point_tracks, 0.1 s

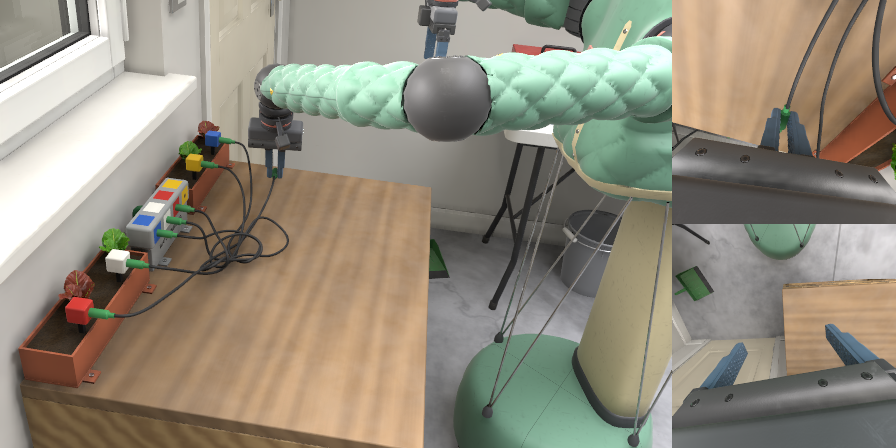R 211 -352 1418, -8 86 51, 4 52 -86, 110. L -133 -115 1428, -8 75 65, -100 -6 -5, 12. Camera 710, 8 -86 -51
0: (441.3, 3.5, 1.356)
1: (427.7, 51.7, 1.473)
2: (437.5, 70.0, 1.362)
10: (275.0, 123.4, 1.349)
11: (266.7, 169.8, 1.427)
12: (281.2, 170.8, 1.429)

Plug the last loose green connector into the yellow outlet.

0: (441.6, 4.1, 1.357)
1: (428.1, 52.2, 1.474)
2: (437.9, 70.5, 1.363)
10: (272.9, 106.7, 1.309)
11: (264.2, 156.2, 1.383)
12: (273.6, 155.6, 1.390)
